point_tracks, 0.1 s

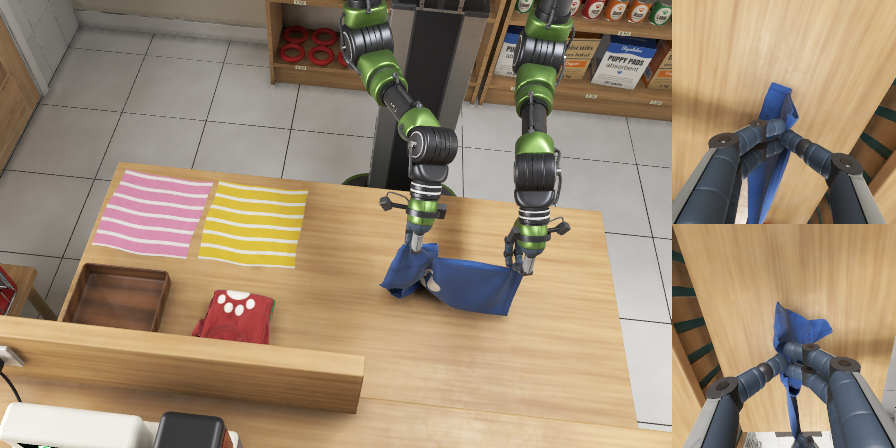R 165 41 1300, -4 60 80, 12 -79 60, 0, tips 0 -4 141, 12 8 145, -12 7 144. L 392 88 1339, -3 60 80, 13 80 -59, 0, tips 0 5 141, 12 -7 144, -12 -6 144. Base. Camera 1356, 4 -56 -83
0: (421.5, 207.3, 1.205)
1: (412.7, 246.3, 1.294)
2: (413.1, 238.7, 1.306)
3: (0.000, -0.004, 0.141)
4: (0.012, 0.008, 0.145)
5: (-0.012, 0.007, 0.144)
10: (530.2, 231.0, 1.243)
11: (516.0, 267.1, 1.333)
12: (513.2, 259.4, 1.345)
13: (0.000, 0.005, 0.141)
14: (0.012, -0.007, 0.144)
15: (-0.012, -0.006, 0.144)
base: (0.000, 0.000, 0.000)

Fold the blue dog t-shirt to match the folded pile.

0: (421.8, 207.6, 1.204)
1: (412.7, 246.3, 1.294)
2: (413.1, 238.6, 1.306)
3: (0.000, 0.007, 0.135)
4: (0.012, -0.003, 0.140)
5: (-0.012, -0.003, 0.139)
13: (0.000, -0.007, 0.135)
14: (0.012, 0.004, 0.139)
15: (-0.012, 0.005, 0.139)
